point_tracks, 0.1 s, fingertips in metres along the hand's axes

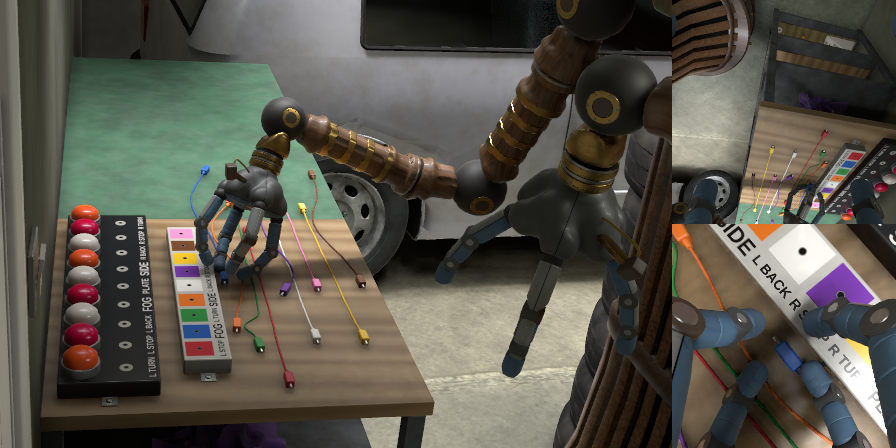R -195 71 1837, -35 92 -14, -39 -1 92, 48, tips 0 -34 179, 34 0 178, 0 34 179, -34 0 178. L 231 95 1199, -18 80 57, -36 49 -79, 195, tips 0 110 179, 110 0 179, 0 -110 179, -110 0 179. Base. Camera 885, 10 -90 -42
0: (250.1, 200.6, 1.854)
1: (231.3, 263.5, 1.806)
2: (220.0, 261.8, 1.868)
3 thumb: (0.000, -0.034, 0.179)
4 index: (0.034, 0.000, 0.178)
5 middle: (0.000, 0.034, 0.179)
6 ring: (-0.034, 0.000, 0.178)
10: (565.4, 222.8, 1.131)
11: (512.8, 360.1, 1.114)
12: (551.3, 257.3, 1.285)
13 thumb: (0.000, 0.110, 0.179)
14 index: (0.110, 0.000, 0.179)
15 middle: (0.000, -0.110, 0.179)
16 ring: (-0.110, 0.000, 0.179)
base: (0.000, 0.000, 0.000)

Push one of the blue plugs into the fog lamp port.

0: (252.7, 200.9, 1.855)
1: (234.0, 263.8, 1.807)
2: (222.6, 262.1, 1.870)
3 thumb: (0.000, -0.034, 0.178)
4 index: (0.034, 0.000, 0.179)
6 ring: (-0.034, 0.000, 0.179)
10: (565.3, 222.7, 1.131)
11: (512.7, 360.0, 1.114)
12: (551.2, 257.2, 1.285)
